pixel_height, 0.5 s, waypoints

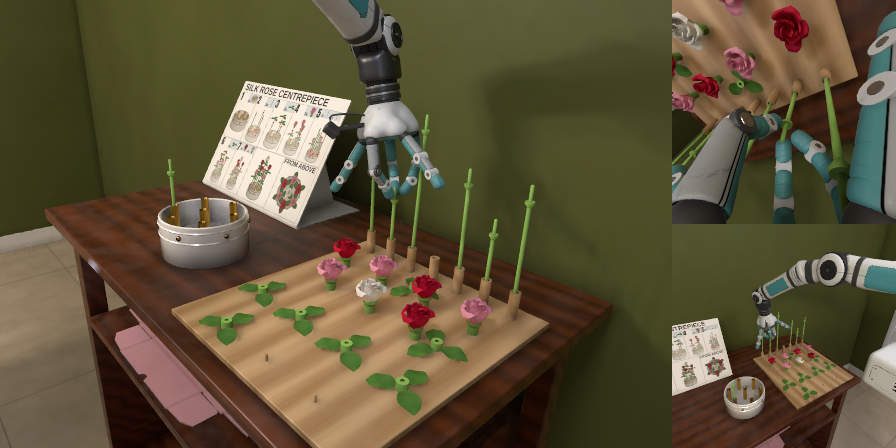R 113 266 841, 18 97 -17, 67 0 74, 16, tips 0 -17 147, 111 -36 131, 9 13 147, -9 12 147, -113 -37 129. Base. Camera 418, 1 37 93, 100 -3 0

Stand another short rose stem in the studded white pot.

R394188152500500500484t500510499i502499498m494492500r507491502l500500500 B500500500
